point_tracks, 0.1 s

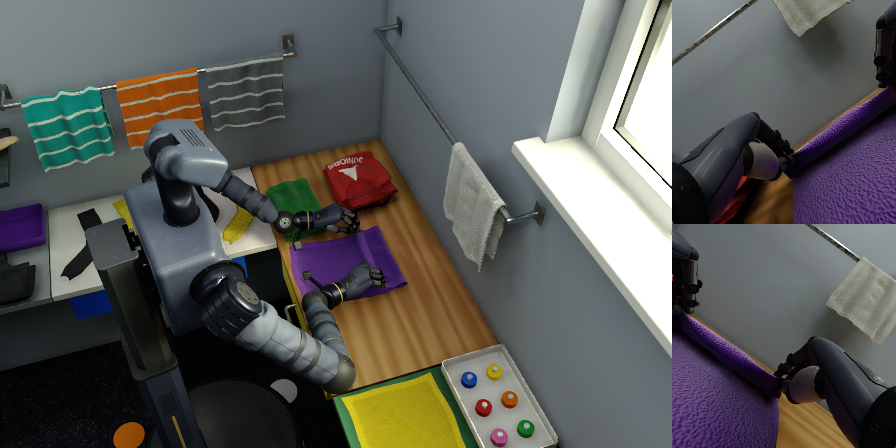R 119 157 1981, 67 14 73, 53 -78 -34, 0, tips 15 41 124, 22 53 126, 2 49 126, -13 47 121, -28 49 109. L 59 16 2116, 77 37 51, -62 59 52, 0, tips 15 -38 124, 21 -52 126, 4 -52 126, -12 -47 121, -28 -49 109. Base. Camera 2397, -1 -69 -73
0: (348.7, 273.0, 1.894)
1: (373.6, 279.0, 1.985)
2: (377.3, 273.9, 1.978)
3: (0.015, 0.041, 0.124)
4: (0.022, 0.053, 0.126)
5: (0.002, 0.049, 0.126)
6: (-0.013, 0.047, 0.121)
7: (-0.028, 0.049, 0.109)
10: (323.7, 213.6, 2.054)
11: (351.7, 230.0, 2.121)
12: (355.7, 226.3, 2.111)
13: (0.015, -0.038, 0.124)
14: (0.021, -0.052, 0.126)
15: (0.004, -0.052, 0.126)
16: (-0.012, -0.047, 0.121)
17: (-0.028, -0.049, 0.109)
base: (0.000, 0.000, 0.000)

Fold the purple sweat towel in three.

0: (344.2, 277.0, 1.898)
1: (369.9, 281.5, 1.988)
2: (373.5, 276.4, 1.981)
3: (0.021, 0.078, 0.102)
4: (0.019, 0.029, 0.114)
5: (0.006, 0.037, 0.119)
10: (319.5, 217.3, 2.059)
11: (348.5, 232.6, 2.124)
12: (352.3, 228.8, 2.114)
13: (0.021, -0.078, 0.102)
14: (0.019, -0.028, 0.114)
15: (0.005, -0.040, 0.119)
16: (-0.012, -0.048, 0.122)
17: (-0.028, -0.050, 0.109)
